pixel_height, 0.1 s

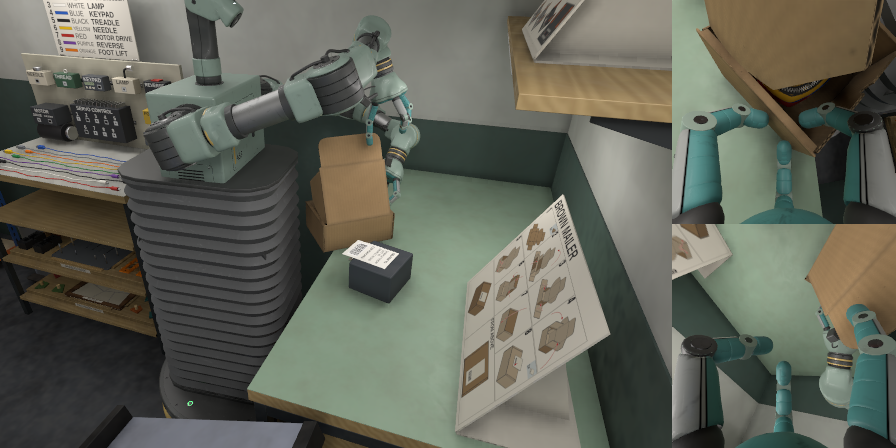R 167 340 1082, 35 93 -8, -26 18 95, 68, tips 0 -22 133, 71 41 146, -19 11 133. L 120 590 1165, -42 72 -56, -86 -52 -3, 37, tips 0 27 133, 23 -13 132, -23 -13 132. Base. Camera 645, 0 49 87, 100 -1 0

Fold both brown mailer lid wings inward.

R399131306500500500501t500499500i500500500m500500500 L373203055500500500491t500495500i496502500m504502500 B500500500
